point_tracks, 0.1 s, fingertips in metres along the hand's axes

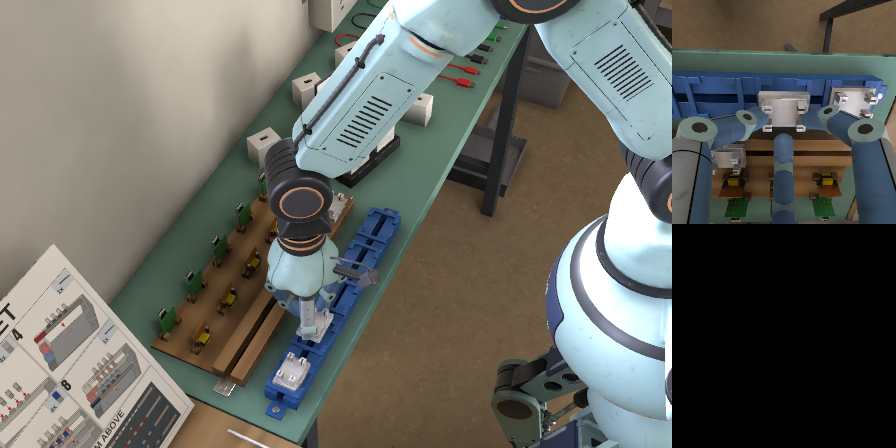R -39 119 1163, 1 67 74, -81 44 -39, 25, tips 0 -24 146, 21 14 146, -11 6 142. Base. Camera 1031, 0 -65 -76
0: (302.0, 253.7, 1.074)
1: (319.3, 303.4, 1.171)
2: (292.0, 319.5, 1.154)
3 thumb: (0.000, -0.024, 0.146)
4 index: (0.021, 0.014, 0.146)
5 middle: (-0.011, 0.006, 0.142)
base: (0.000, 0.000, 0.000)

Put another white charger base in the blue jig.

0: (302.1, 256.2, 1.078)
1: (314.9, 308.1, 1.172)
2: (296.7, 319.0, 1.161)
3 thumb: (0.000, -0.017, 0.143)
4 index: (0.012, 0.002, 0.141)
